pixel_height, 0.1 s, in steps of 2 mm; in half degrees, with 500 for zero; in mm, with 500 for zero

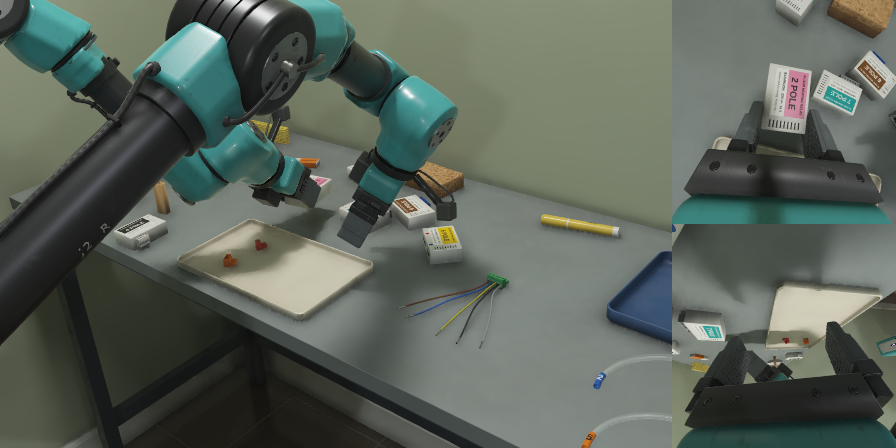R -2 537 1033, -46 87 16, -34 0 -94, 94. L -109 556 1183, 39 71 59, 84 0 -55, 49. Camera 1405, -4 46 88, 100 8 0

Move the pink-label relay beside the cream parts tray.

R362217434 L294207424500492500490
